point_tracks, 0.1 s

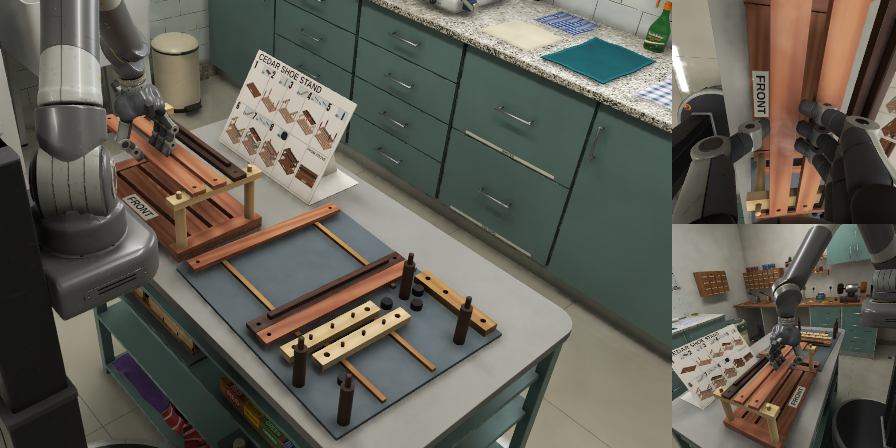R -461 -186 1785, 2 75 66, 74 -45 50, 33, tips 0 -29 175, 30 27 177, 0 27 177, -30 27 178. Base. Camera 1131, 8 -80 -59
0: (137.8, 105.4, 1.706)
1: (138.4, 151.6, 1.772)
2: (156.9, 143.0, 1.798)
3: (0.000, -0.029, 0.175)
4: (0.030, 0.027, 0.177)
5: (0.000, 0.027, 0.177)
6: (-0.030, 0.027, 0.178)
base: (0.000, 0.000, 0.000)

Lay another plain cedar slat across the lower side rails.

0: (138.1, 107.4, 1.709)
1: (141.4, 152.3, 1.779)
2: (154.6, 146.1, 1.797)
3: (0.000, -0.008, 0.167)
4: (0.030, 0.017, 0.174)
5: (0.000, 0.016, 0.174)
6: (-0.030, 0.016, 0.174)
